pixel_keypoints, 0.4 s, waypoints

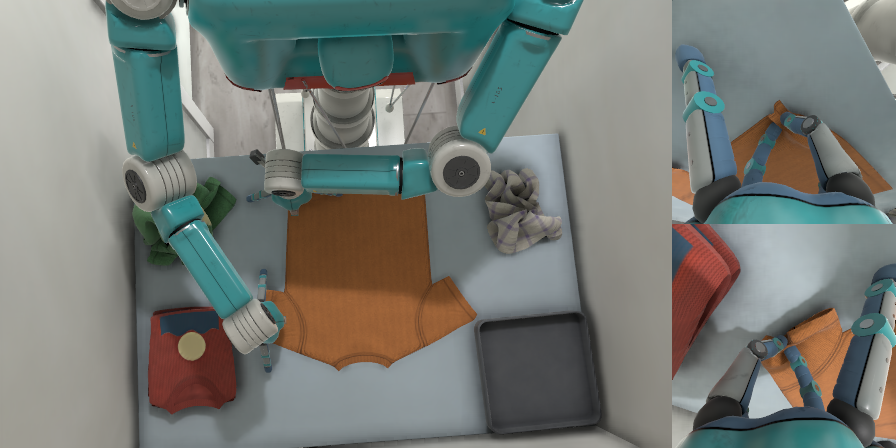R -140 196 1101, 0 13 99, 100 -6 1, 1, tips 0 -4 124, 96 0 109, 0 10 124, -94 0 111. L -86 -57 1135, 1 14 99, -7 -99 14, 3, tips 0 4 123, 92 0 112, 0 -13 124, -92 0 112. Base. Camera 1932, 0 -13 -99

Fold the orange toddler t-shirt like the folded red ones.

R422647504426642504433642503t500533467i493500506m500455450r507500505 L453442503459454502459465503t500470470i495500504m500544454r505500504 B500500500
